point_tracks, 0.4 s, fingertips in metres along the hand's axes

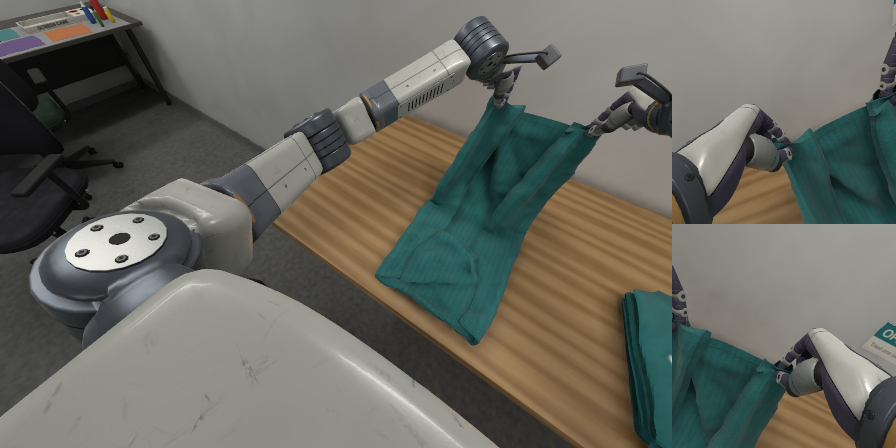R 542 -200 534, -1 20 98, 58 -80 16, 0, tips 15 39 123, 17 52 124, 7 45 63, -10 43 56, -22 42 51. L 396 -291 602, 40 46 79, -58 80 -17, 0, tips 15 -39 123, 16 -55 125, 7 -46 62, -10 -43 56, -22 -42 51. Base. Head 39 54. Camera 610, 0 -58 -81
0: (664.6, 87.1, 0.417)
1: (589.6, 131.7, 0.533)
2: (593.5, 124.7, 0.536)
3 thumb: (0.015, 0.039, 0.123)
4 index: (0.017, 0.052, 0.124)
5 middle: (0.007, 0.045, 0.063)
6 ring: (-0.010, 0.043, 0.056)
7 little: (-0.022, 0.042, 0.051)
10: (508.5, 50.5, 0.507)
11: (499.2, 103.9, 0.600)
12: (503.2, 97.9, 0.603)
13 thumb: (0.015, -0.039, 0.123)
14 index: (0.016, -0.055, 0.125)
15 middle: (0.007, -0.046, 0.062)
16 ring: (-0.010, -0.043, 0.056)
17 little: (-0.022, -0.042, 0.051)
base: (0.000, 0.000, 0.000)
head: (0.677, 0.947)

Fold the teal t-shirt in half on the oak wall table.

0: (670.9, 85.9, 0.399)
1: (591.2, 133.5, 0.514)
2: (595.1, 126.5, 0.518)
3 thumb: (0.021, 0.073, 0.105)
4 index: (0.024, 0.021, 0.105)
6 ring: (-0.010, 0.044, 0.055)
10: (507.8, 48.2, 0.489)
11: (497.9, 104.5, 0.582)
12: (501.9, 98.5, 0.586)
13 thumb: (0.017, -0.055, 0.117)
14 index: (0.019, -0.040, 0.119)
16 ring: (-0.011, -0.044, 0.055)
17 little: (-0.021, -0.042, 0.051)
